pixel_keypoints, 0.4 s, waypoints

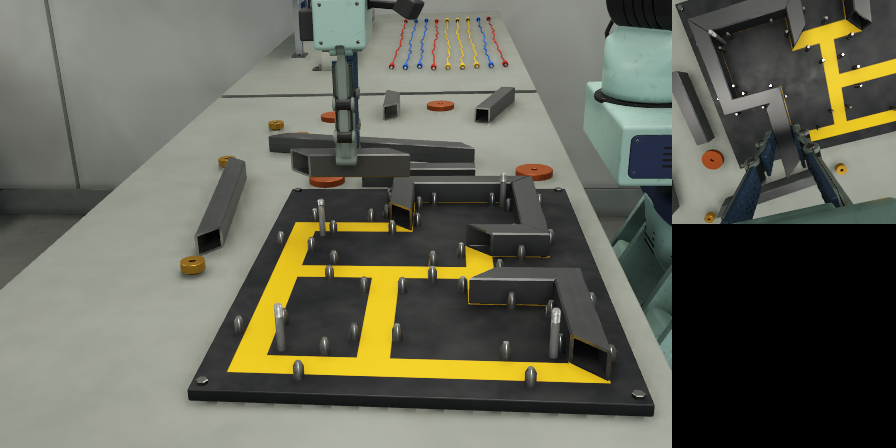R 15 -101 995, 4 93 37, -12 37 -92, 29. Base. Camera 1251, -5 -93 -37

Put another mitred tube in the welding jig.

R506270513511408499510416526 B500500500
